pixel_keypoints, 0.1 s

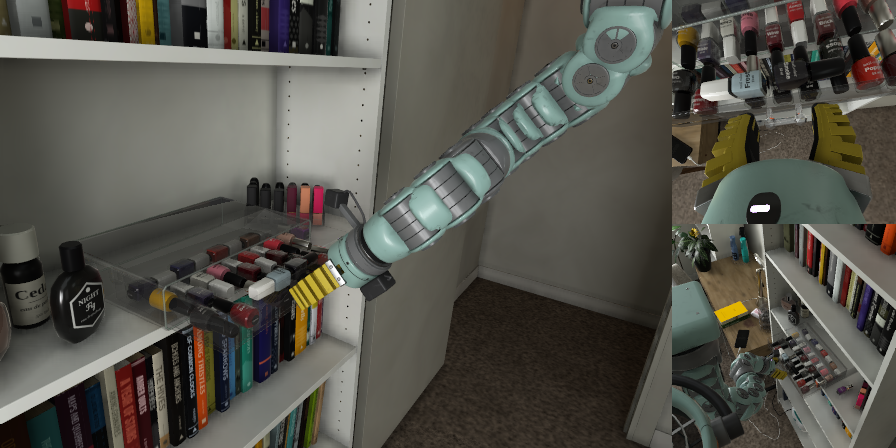R -26 89 665, -64 51 57, 52 -25 82, 56. Camera 348, 6 -94 -34

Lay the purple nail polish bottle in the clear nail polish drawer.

R542490498472570499499547494
